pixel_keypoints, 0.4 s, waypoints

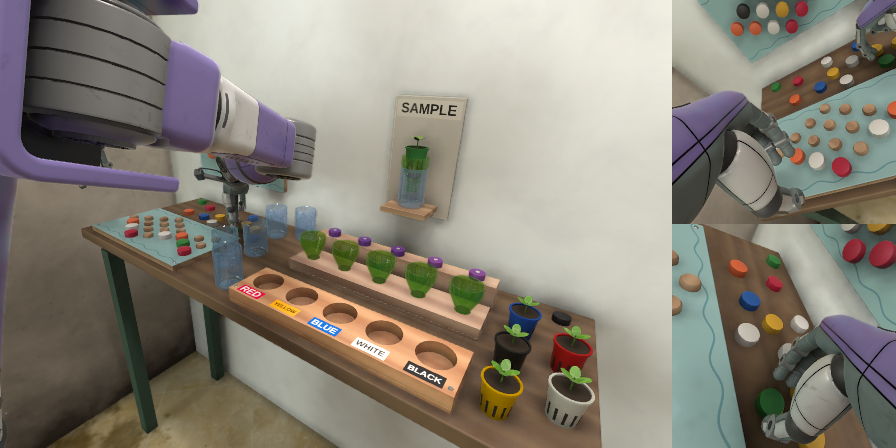R -290 -9 970, -4 93 36, -27 -36 89, 37, tips 15 20 124, 24 72 126, 7 73 126, -10 40 66. L -577 -103 815, -4 93 36, -33 33 -88, 33, tips 15 -23 124, 24 -70 125, 6 -71 126, -10 -41 65. Base. Camera 1189, 4 -93 -36

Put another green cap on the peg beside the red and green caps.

R394439506397505510397496502t500504500i500495500m500495500r500500500 L246356500245438496269430504t500500500i500500500m500500500r500500500 B500500500
